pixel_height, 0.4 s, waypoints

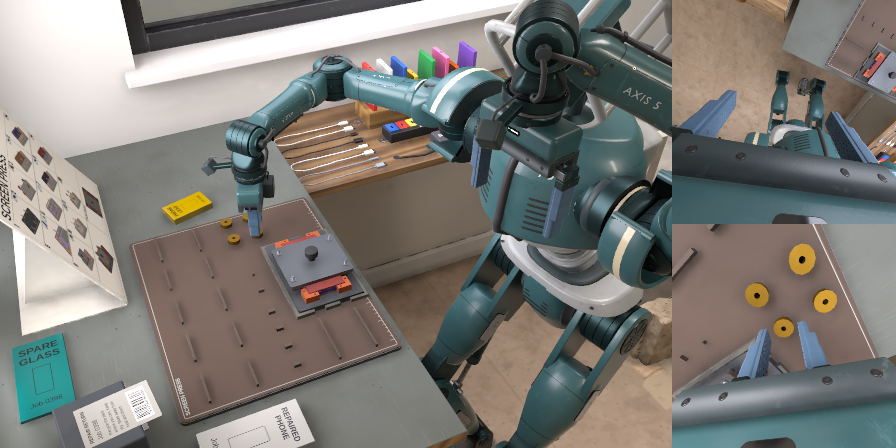R -182 892 1087, 0 100 0, -1 0 100, 34. L 207 500 647, 0 100 0, -56 0 83, 110. Base. Camera 936, -1 64 77, 100 2 0

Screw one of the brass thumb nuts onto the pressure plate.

R256230024500499500500 L514200436 B500500500
